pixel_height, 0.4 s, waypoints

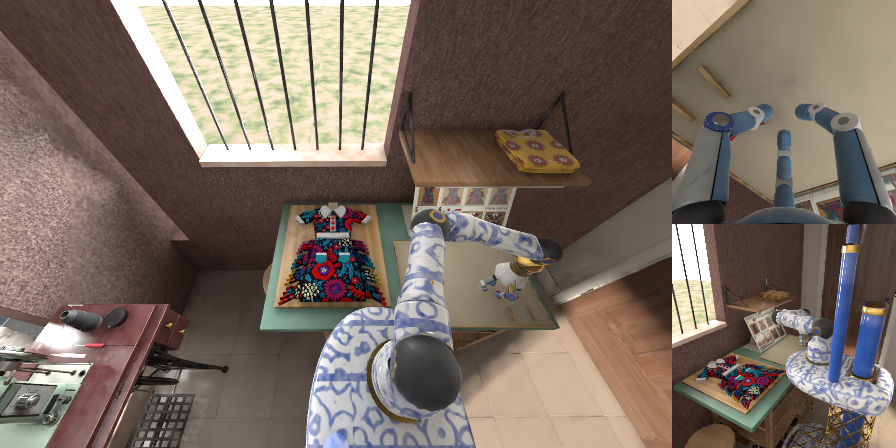R 563 777 319, -2 100 -1, -48 0 88, 31, tips 0 -23 147, 20 12 147, -20 12 146. Base. Head 0 52. Camera 829, 0 78 62, 100 0 0

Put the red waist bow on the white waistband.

R505290046501500499500t500500500i500500500m500500500 B500500500 E501500
